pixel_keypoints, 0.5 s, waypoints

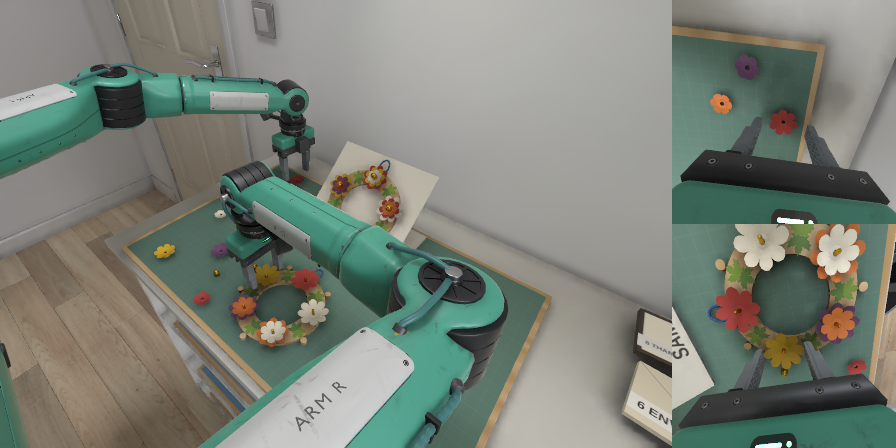R -144 98 702, -1 76 65, -65 49 -58, 57. L -114 -151 982, -2 76 65, 70 -46 55, 64. Base. Camera 574, 1 -76 -65

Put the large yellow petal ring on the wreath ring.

R422508506445556508413591503 L457361500 B500500500
